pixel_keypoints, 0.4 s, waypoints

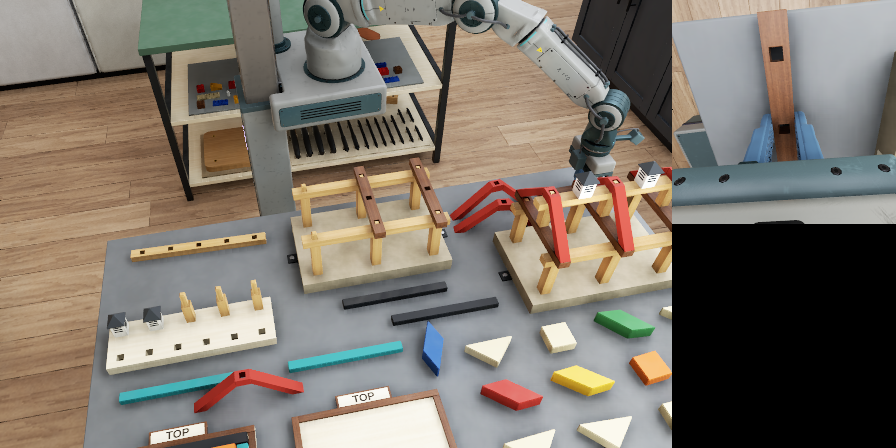R 585 -86 1366, 4 69 73, 18 71 -68, 21. Base. Camera 1816, -4 -69 -73

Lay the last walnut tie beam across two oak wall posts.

R761364477744421473749430483 B500500500
